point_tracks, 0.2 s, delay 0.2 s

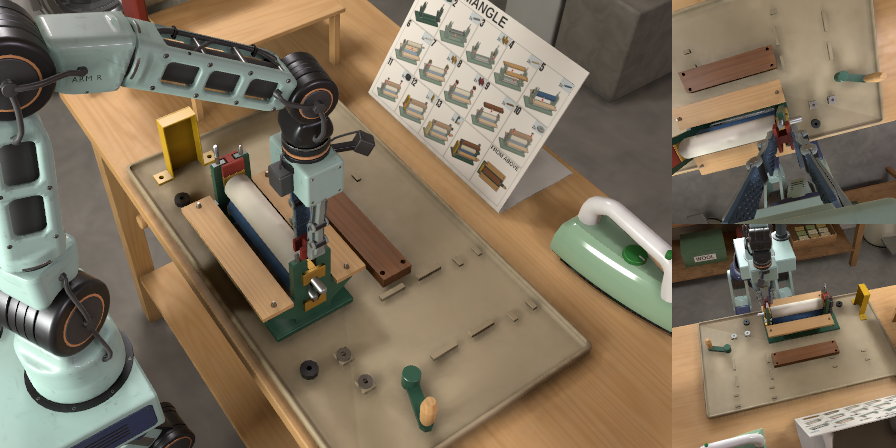R -40 20 1183, -1 66 75, 56 62 -55, 25. Base. Camera 1112, 0 -66 -75
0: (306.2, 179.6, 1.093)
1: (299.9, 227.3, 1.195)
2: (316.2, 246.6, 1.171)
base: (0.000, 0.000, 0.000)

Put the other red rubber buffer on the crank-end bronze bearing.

0: (306.3, 180.5, 1.095)
1: (304.1, 232.9, 1.191)
2: (312.1, 242.3, 1.179)
